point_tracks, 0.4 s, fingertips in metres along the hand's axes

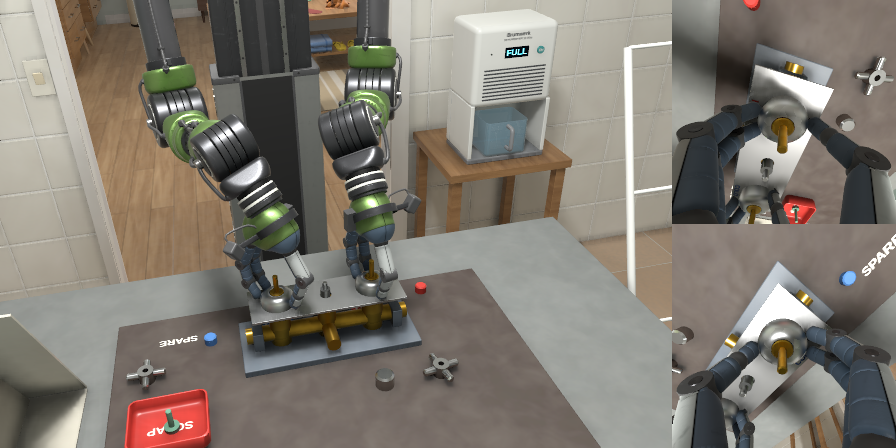R -91 104 955, 3 86 51, -83 -26 49, 48, tips 0 -34 145, 12 31 147, -12 31 146. L 56 86 978, 3 85 52, 41 46 -79, 47, tips 0 33 145, 12 -32 147, -12 -31 147. Base. Camera 693, -4 -86 -51
0: (269.5, 223.9, 0.894)
1: (293.6, 298.5, 0.938)
2: (258.6, 284.4, 0.972)
3 thumb: (0.000, -0.034, 0.145)
4 index: (0.012, 0.031, 0.147)
5 middle: (-0.012, 0.031, 0.146)
10: (370.2, 211.8, 0.916)
11: (380.6, 289.7, 0.951)
12: (361.1, 266.8, 1.004)
13 thumb: (0.000, 0.033, 0.145)
14 index: (0.012, -0.032, 0.147)
15 middle: (-0.012, -0.031, 0.147)
base: (0.000, 0.000, 0.000)

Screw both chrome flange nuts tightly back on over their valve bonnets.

0: (269.2, 224.3, 0.893)
1: (299.1, 285.8, 0.965)
2: (251.9, 297.6, 0.943)
3 thumb: (0.000, -0.037, 0.145)
4 index: (0.012, 0.035, 0.147)
5 middle: (-0.012, 0.035, 0.146)
10: (368.9, 211.7, 0.915)
11: (394.8, 280.1, 0.970)
12: (345.5, 276.3, 0.984)
13 thumb: (0.000, 0.038, 0.145)
14 index: (0.012, -0.036, 0.147)
15 middle: (-0.012, -0.036, 0.147)
